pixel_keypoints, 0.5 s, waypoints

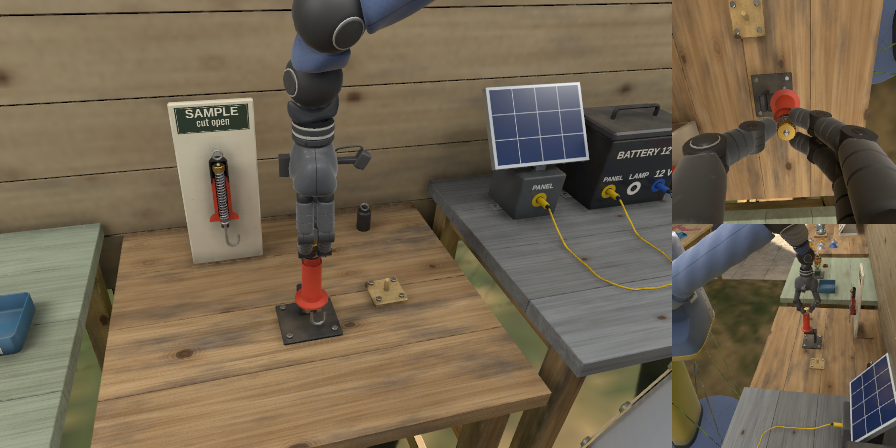R -38 27 794, -3 83 56, 13 56 -82, 12, tips 0 -19 177, 15 14 179, -15 18 178. Base. Camera 678, 3 -83 -56

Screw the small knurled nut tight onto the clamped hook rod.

R476425500478517493474528507t500517493i500489495m500485495 B500500500
